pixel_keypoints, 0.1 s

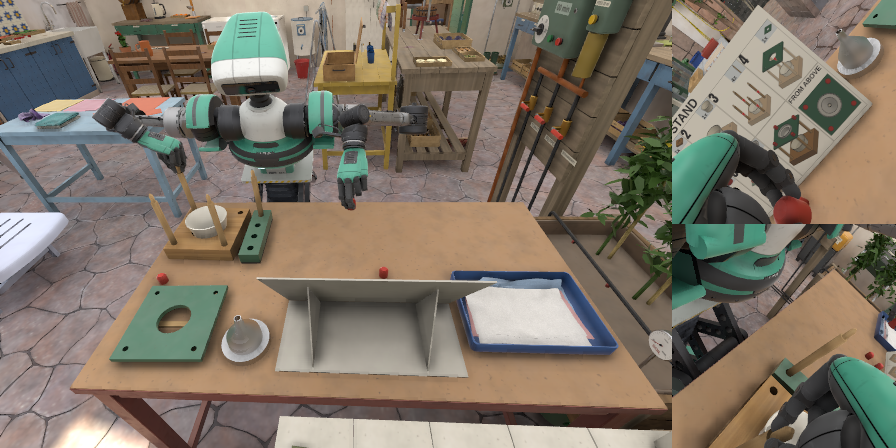R -495 -173 995, 5 75 66, 99 -14 8, 0, tips 15 36 124, 17 55 125, 6 45 63, -10 43 56, -22 42 51. L 39 -60 852, 15 84 53, 23 -55 81, 17, tips 15 -29 124, 24 -60 125, 6 -61 125, -10 -43 56, -22 -42 51. Base. Camera 696, -3 -77 -63

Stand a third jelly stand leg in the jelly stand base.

R328368506339422506348420507t502514495i502487495m500500500r500500500l500500500 L507403499514462492512468507t502480493i498509497m500511495r500500500l500500500 B500500500
